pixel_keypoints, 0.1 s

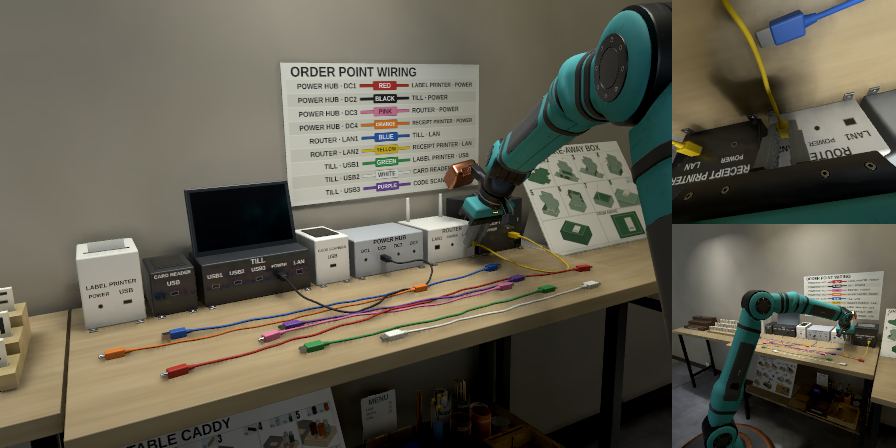R 323 39 1213, -18 76 62, -90 13 -42, 14. Camera 330, -5 -98 -19

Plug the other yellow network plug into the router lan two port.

R652465503636523501630525506
